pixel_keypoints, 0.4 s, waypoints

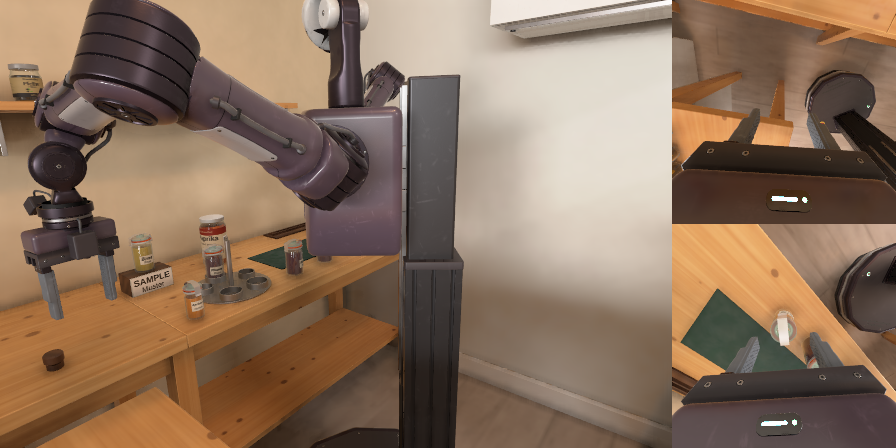R 26 -23 1520, 3 97 25, 16 24 -96, 73. L -387 118 635, 4 97 24, 58 -22 79, 68. Base. Camera 494, -3 -97 -25

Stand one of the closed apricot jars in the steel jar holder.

R505467510504509510508520510 L235500501278598500218629500 B500500500
